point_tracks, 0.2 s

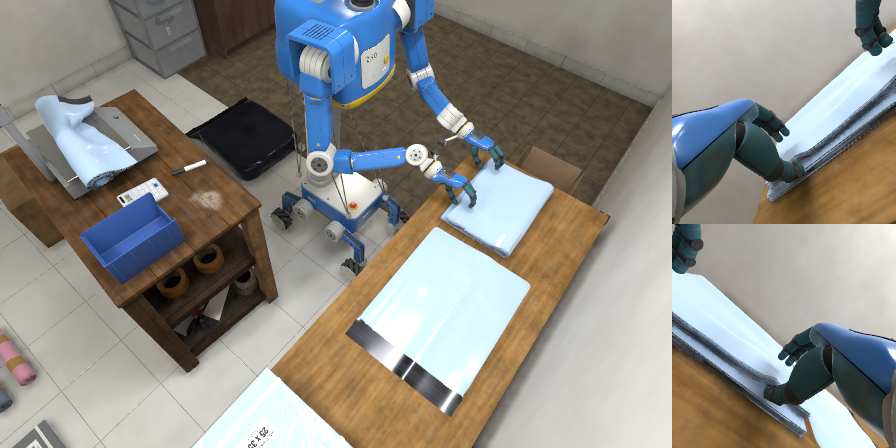R 423 -74 1416, 42 77 48, 64 12 -76, 47, tips 15 16 125, 21 77 126, 4 78 125. L 542 -206 1507, 43 77 48, -64 -12 76, 49, tips 14 -14 125, 21 -77 126, 4 -77 126. Base. Camera 1967, 1 -56 -83
0: (451.9, 170.8, 1.358)
1: (453.8, 199.9, 1.442)
2: (471.3, 201.5, 1.391)
3: (0.015, 0.016, 0.125)
4: (0.021, 0.077, 0.126)
5: (0.004, 0.078, 0.125)
10: (479.1, 135.4, 1.450)
11: (479.5, 164.6, 1.533)
12: (497.1, 164.9, 1.481)
13: (0.014, -0.014, 0.125)
14: (0.021, -0.077, 0.126)
15: (0.004, -0.077, 0.126)
base: (0.000, 0.000, 0.000)

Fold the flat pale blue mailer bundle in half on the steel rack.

0: (454.6, 172.9, 1.356)
1: (456.5, 201.9, 1.439)
2: (474.0, 203.6, 1.388)
3: (0.015, 0.015, 0.124)
4: (0.021, 0.078, 0.125)
10: (481.7, 137.0, 1.448)
11: (482.1, 166.2, 1.530)
12: (499.4, 166.5, 1.480)
13: (0.015, -0.015, 0.125)
